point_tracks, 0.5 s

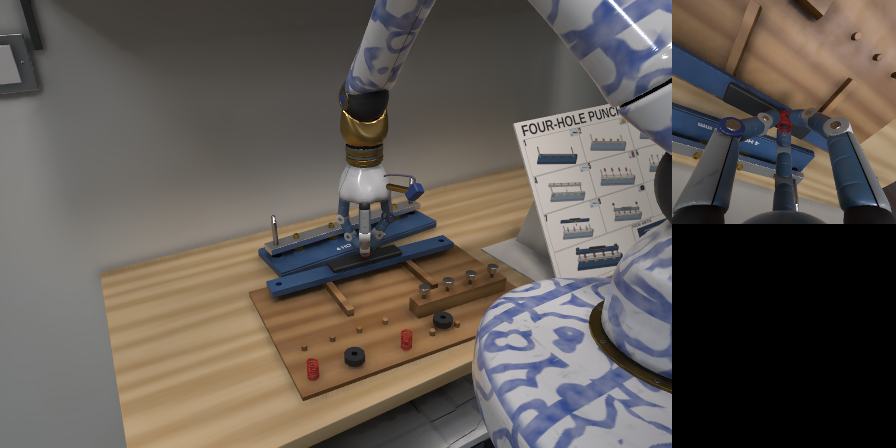R 50 34 840, 3 89 45, -89 23 -39, 11, tips 0 -13 147, 13 8 146, -11 6 147. Base. Camera 488, -4 -90 -44
0: (363.5, 177.6, 0.787)
1: (371.9, 240.4, 0.846)
2: (356.1, 244.8, 0.834)
3: (0.000, -0.013, 0.147)
4: (0.013, 0.008, 0.146)
5: (-0.011, 0.006, 0.147)
base: (0.000, 0.000, 0.000)

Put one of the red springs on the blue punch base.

0: (380.6, 148.1, 0.879)
1: (384.8, 207.4, 0.935)
2: (374.9, 208.8, 0.931)
3: (0.000, -0.006, 0.143)
4: (0.004, 0.003, 0.142)
5: (-0.003, 0.001, 0.142)
